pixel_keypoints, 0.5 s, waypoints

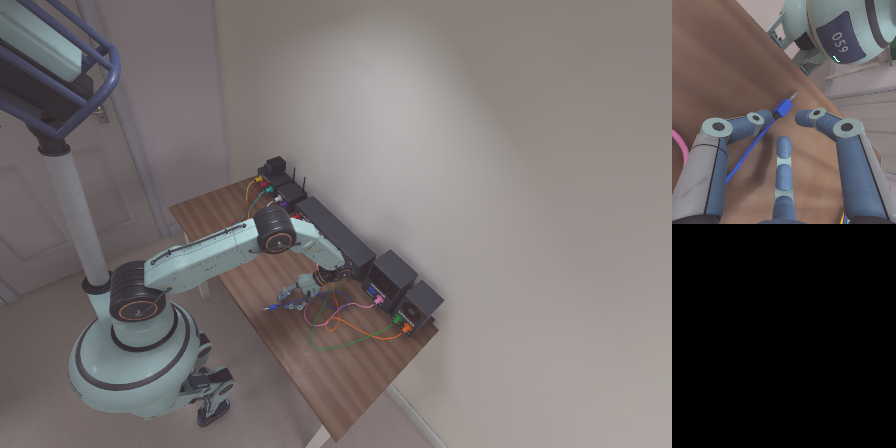R -191 282 1139, -82 54 18, -51 -84 15, 29, tips 0 -23 147, 20 11 146, -20 11 146. Base. Camera 1889, 18 -67 -72

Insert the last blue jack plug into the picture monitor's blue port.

R466592497443622498438609496t500500500i500500500m499501500 B500500500
